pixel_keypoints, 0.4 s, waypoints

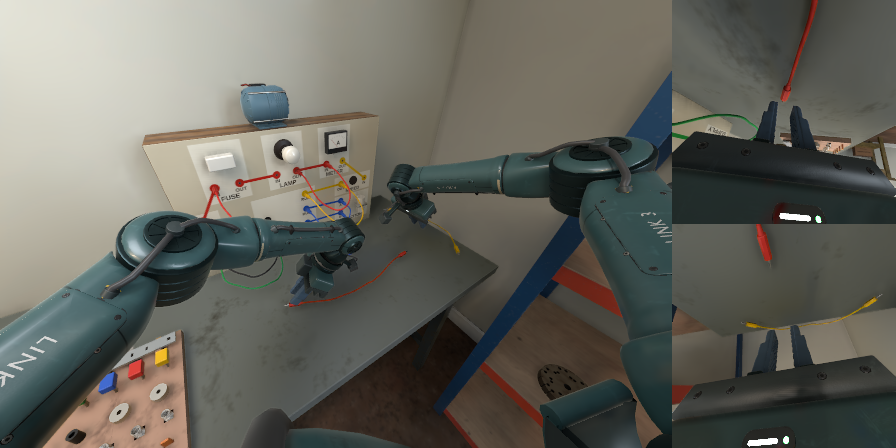R 255 -7 687, 46 46 76, -61 -46 65, 20. L -98 174 550, -58 72 39, 16 57 -81, 19. Base. Head -14 35. Camera 501, 0 -82 -57

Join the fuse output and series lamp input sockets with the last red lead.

R573464499588501495575490504 L485571539460625535459607533 B500500500 E499500
